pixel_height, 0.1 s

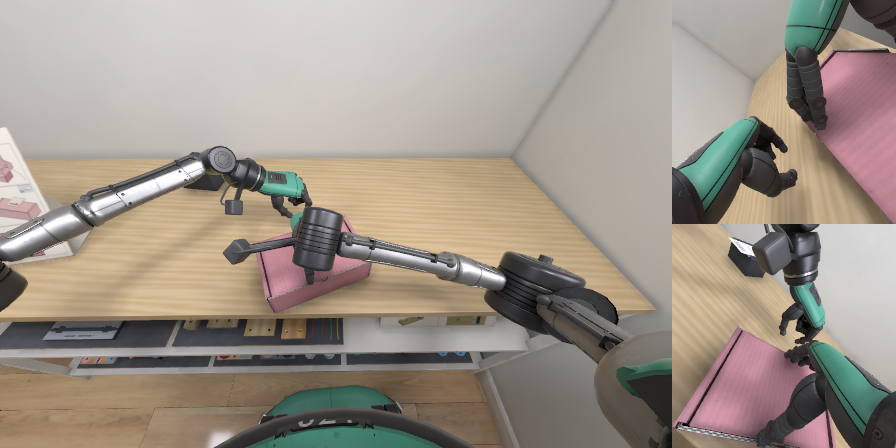R -62 397 279, -2 100 8, -22 -8 97, 96, tips 16 -20 120, 21 105 124, 4 106 126, -13 107 122, -27 101 104. L -97 414 413, 11 98 17, -96 15 -23, 17, tips 15 -25 124, 15 -69 126, 6 -43 74, -10 -40 66, -22 -39 60. Base. Head -4 43. Camera 485, 0 74 67, 100 -1 0

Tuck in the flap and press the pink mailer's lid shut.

R305251087493500498499t501505503i500500500m500500500r500499500l499503498 L297211071500500500501t500499500i500500500m500500499r500500500l501500500 B500500500 E501500
